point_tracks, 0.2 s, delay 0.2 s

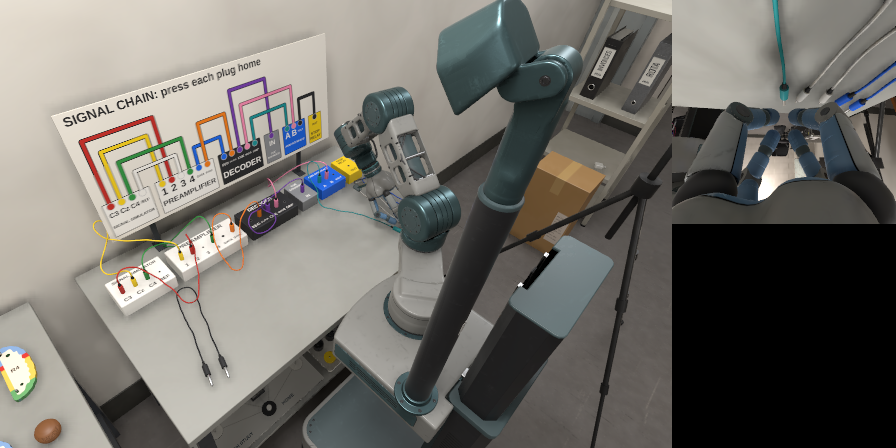R 200 -26 1335, 52 82 25, 85 -51 -10, 24, tips 0 -22 158, 21 0 157, 0 21 158, -21 0 157. Base. Camera 965, 6 -72 -70
0: (379.2, 183.2, 1.305)
1: (391.9, 218.4, 1.337)
2: (403.8, 211.3, 1.333)
3: (0.000, -0.022, 0.158)
4: (0.021, 0.000, 0.157)
5: (0.000, 0.021, 0.158)
6: (-0.021, 0.000, 0.157)
base: (0.000, 0.000, 0.000)

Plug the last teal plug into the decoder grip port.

0: (378.0, 190.4, 1.325)
1: (390.4, 224.9, 1.358)
2: (402.3, 217.8, 1.354)
3: (0.000, -0.021, 0.158)
4: (0.021, 0.000, 0.158)
5: (0.000, 0.022, 0.158)
6: (-0.022, 0.000, 0.158)
